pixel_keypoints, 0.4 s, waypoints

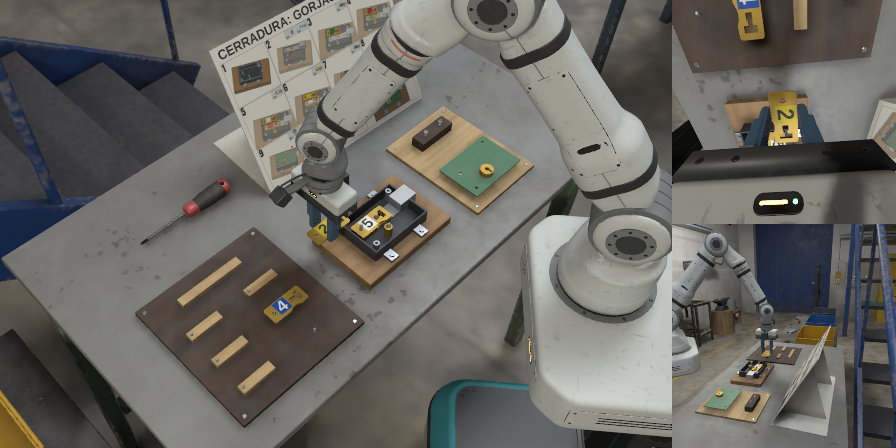R -21 5 1327, -1 63 78, -70 -56 44, 33. Base. Camera 1124, 0 -62 -78

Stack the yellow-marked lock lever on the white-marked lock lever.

R529412530531485534524475522 B500500500
